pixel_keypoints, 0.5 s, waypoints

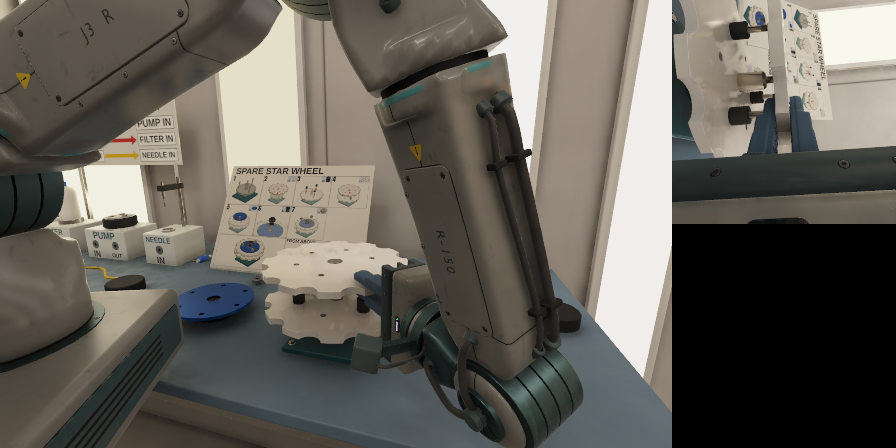R 39 83 452, -45 -19 87, -2 -97 -23, 10. Base. Camera 1172, -2 -97 -23

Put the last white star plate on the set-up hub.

R587658507527603501527584505 B500500500
